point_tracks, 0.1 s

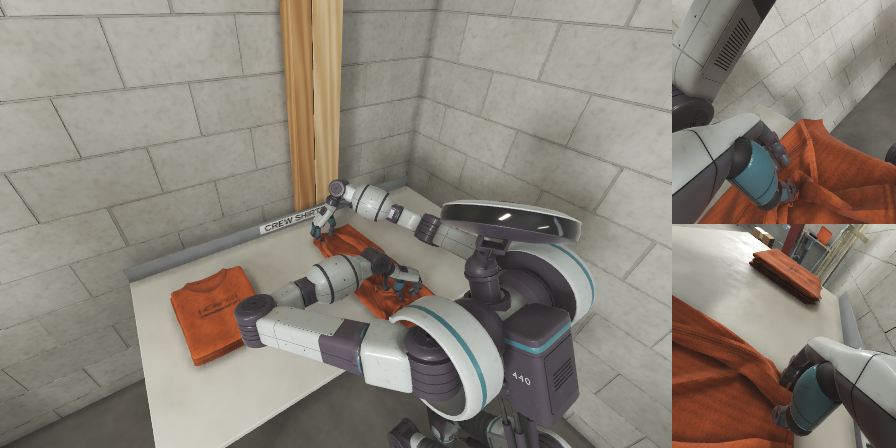R -49 57 1498, 11 73 67, -85 41 -31, 28, tips 21 34 153, 30 82 155, 6 82 154. L 286 278 1236, 15 75 65, -96 27 -10, 26, tips 21 -35 153, 30 -81 154, 6 -81 155. Base. Camera 1004, 2 -79 -61
0: (321.6, 216.4, 1.417)
1: (329.2, 232.7, 1.506)
2: (320.6, 236.9, 1.490)
3: (0.021, 0.034, 0.153)
4: (0.030, 0.082, 0.155)
5: (0.006, 0.082, 0.154)
10: (406.4, 272.9, 1.158)
11: (401.0, 294.0, 1.233)
12: (411.7, 290.5, 1.238)
13: (0.021, -0.035, 0.153)
14: (0.030, -0.081, 0.154)
15: (0.006, -0.081, 0.155)
base: (0.000, 0.000, 0.000)

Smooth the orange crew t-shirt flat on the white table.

0: (322.8, 216.3, 1.423)
1: (330.3, 232.6, 1.511)
2: (321.8, 236.8, 1.496)
3: (0.022, 0.034, 0.153)
4: (0.030, 0.082, 0.154)
10: (406.7, 272.4, 1.160)
11: (401.2, 293.4, 1.236)
12: (412.1, 290.0, 1.240)
13: (0.021, -0.034, 0.153)
14: (0.030, -0.082, 0.154)
15: (0.006, -0.081, 0.154)
